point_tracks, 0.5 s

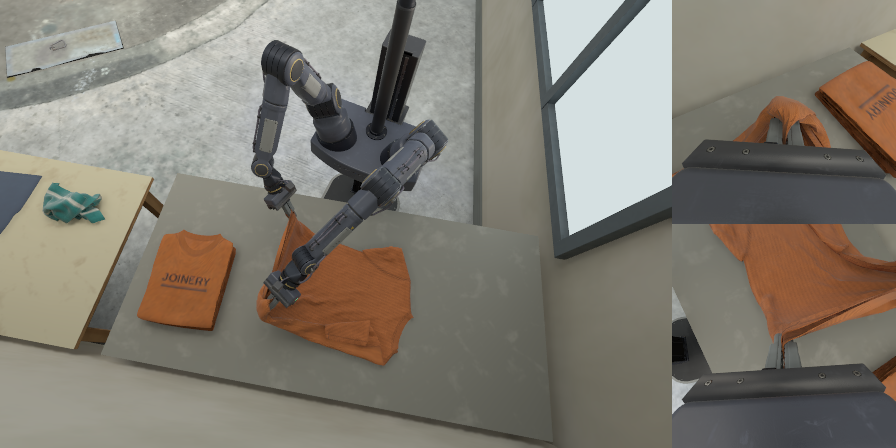R -160 -32 1180, 35 72 60, -53 68 -51, 3. L -227 275 1046, -60 74 29, -70 -67 25, 4. Base. Camera 2069, 4 -38 -92
0: (276.4, 188.4, 1.108)
1: (293.2, 212.1, 1.186)
2: (289.4, 216.2, 1.175)
10: (285.7, 282.4, 1.010)
11: (262.6, 305.3, 1.048)
12: (267.4, 310.7, 1.043)
base: (0.000, 0.000, 0.000)

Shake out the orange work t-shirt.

0: (276.6, 188.3, 1.108)
1: (293.2, 212.2, 1.185)
2: (289.9, 215.9, 1.175)
10: (285.9, 282.5, 1.010)
11: (263.1, 305.7, 1.048)
12: (267.2, 310.3, 1.043)
base: (0.000, 0.001, 0.000)
